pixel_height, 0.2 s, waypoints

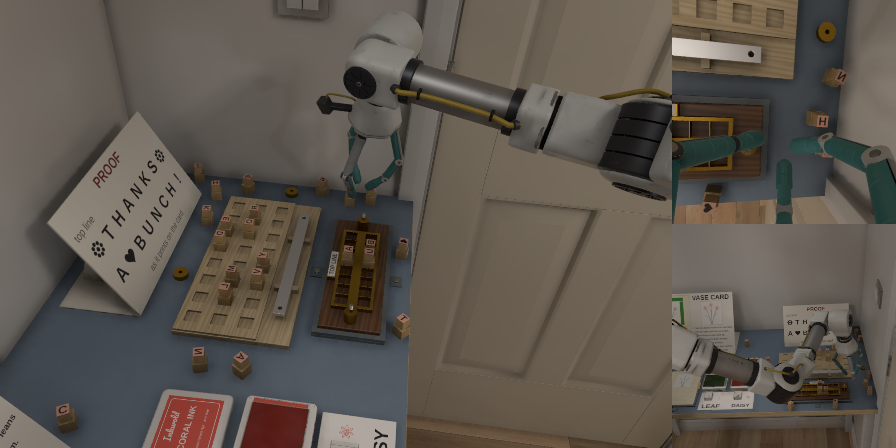R 74 595 831, -6 98 21, 55 -14 82, 23, tips 0 -27 200, 11 7 199, -11 7 200. Base. Camera 691, 3 64 77, 100 -5 0

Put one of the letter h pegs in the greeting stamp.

R359174095502557514499t500500500i500500500m500500500 B500500500
